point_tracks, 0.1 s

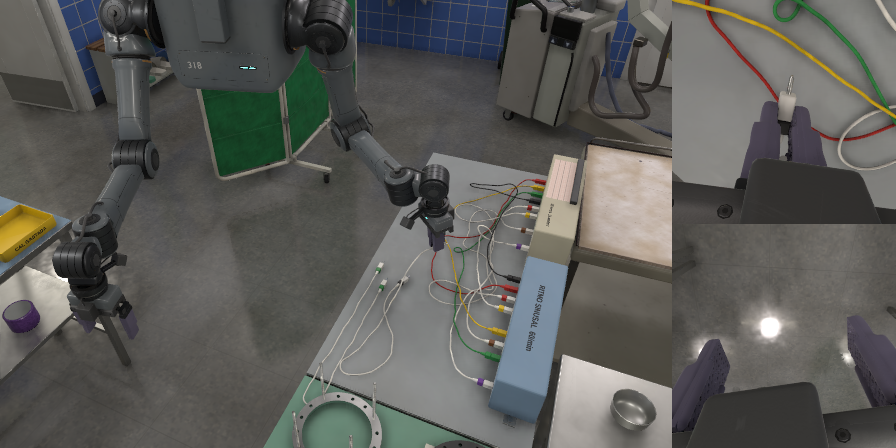R -495 229 1141, 3 76 64, -98 -10 16, 94. L 265 52 1369, 16 72 68, 36 60 -72, 11. Base. Camera 996, -3 -76 -65
0: (91.8, 289.9, 1.063)
1: (133.8, 330.5, 1.131)
2: (86.7, 323.6, 1.150)
10: (434.2, 209.3, 1.288)
11: (438.4, 246.5, 1.358)
12: (432.6, 239.0, 1.380)
base: (0.000, 0.000, 0.000)

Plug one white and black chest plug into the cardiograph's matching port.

0: (91.9, 289.9, 1.063)
1: (133.9, 330.5, 1.132)
2: (86.7, 323.6, 1.150)
10: (449.3, 204.5, 1.296)
11: (451.5, 241.2, 1.368)
12: (448.7, 236.2, 1.383)
